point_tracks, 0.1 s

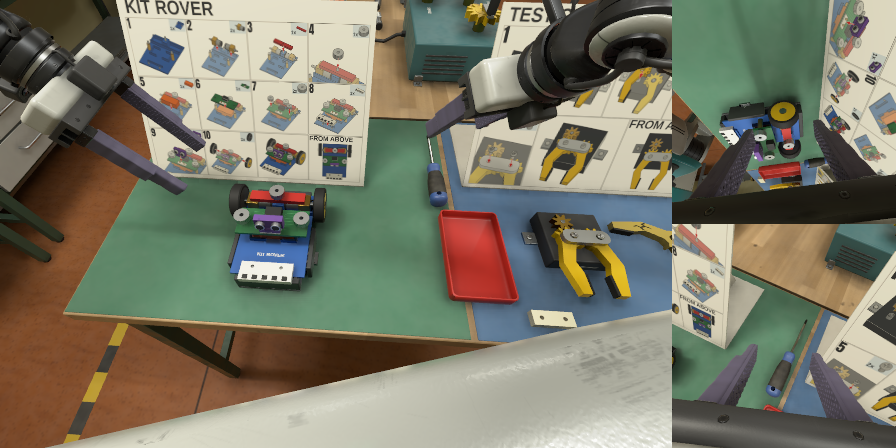R 188 -155 479, -14 -1 99, 97 -21 14, 72. L -228 -93 470, 59 48 65, 7 -83 55, 80. Base. Head -11 56. Camera 471, 0 -56 -83
0: (511.6, 90.1, 0.360)
1: (429.4, 127.4, 0.473)
2: (483.8, 117.7, 0.485)
10: (98.8, 104.2, 0.392)
11: (195.0, 139.5, 0.498)
12: (172.8, 187.2, 0.443)
base: (0.000, 0.000, 0.000)
head: (-0.200, 0.977)

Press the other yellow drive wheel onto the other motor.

0: (511.6, 90.1, 0.360)
1: (429.3, 127.4, 0.473)
2: (483.8, 117.7, 0.485)
10: (83.4, 82.8, 0.369)
11: (184.4, 127.5, 0.478)
12: (159.6, 175.4, 0.423)
